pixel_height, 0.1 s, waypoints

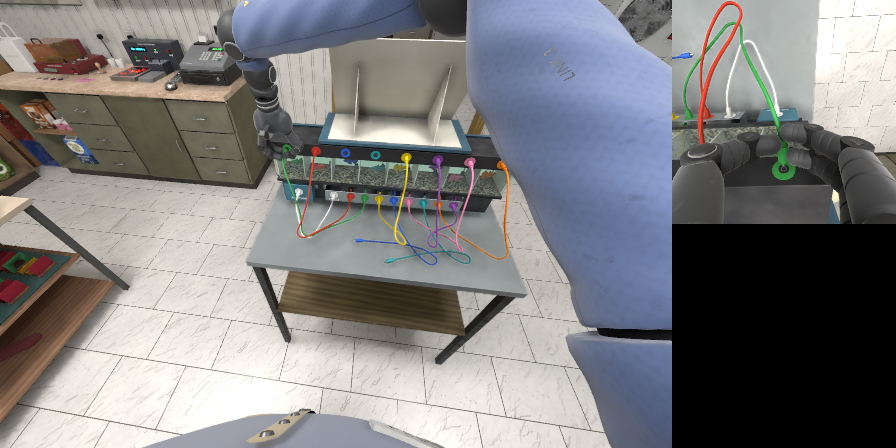R -175 457 730, 4 98 17, -97 0 24, 1, tips 0 -15 159, 15 5 161, -15 14 161. Base. Camera 707, 0 73 68, 100 0 0

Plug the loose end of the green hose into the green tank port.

R283155249501500500499t500509495i500493496m500491496 B500500500
